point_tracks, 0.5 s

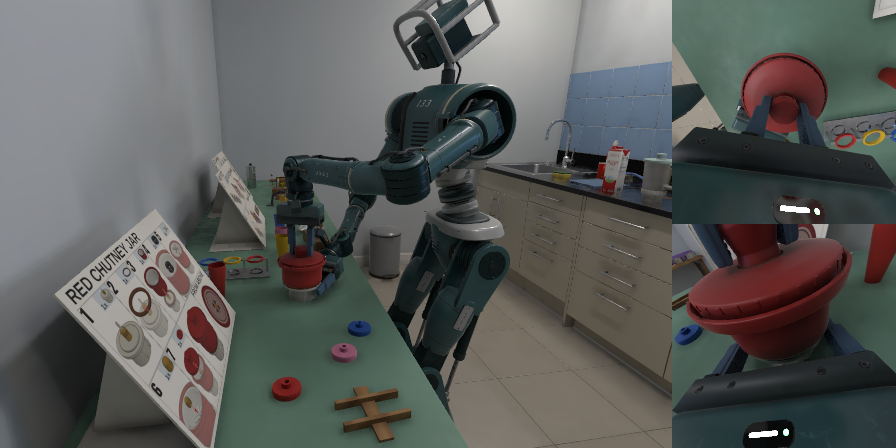R -86 161 1034, -50 48 -72, -85 -13 50, 94. L -88 67 1006, 0 96 27, -97 -6 25, 36. Base. Camera 463, 0 -96 -27
0: (325.8, 259.7, 1.120)
1: (320.4, 289.5, 1.005)
2: (285.0, 280.4, 1.062)
10: (299.2, 203.2, 0.974)
11: (290.2, 248.4, 1.013)
12: (311.0, 250.2, 0.999)
base: (0.000, 0.000, 0.000)

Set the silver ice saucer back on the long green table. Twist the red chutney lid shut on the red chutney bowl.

0: (325.9, 259.6, 1.120)
1: (318.2, 288.8, 1.008)
2: (287.1, 280.8, 1.059)
10: (299.4, 204.8, 0.976)
11: (295.9, 248.7, 1.023)
12: (305.4, 253.0, 0.992)
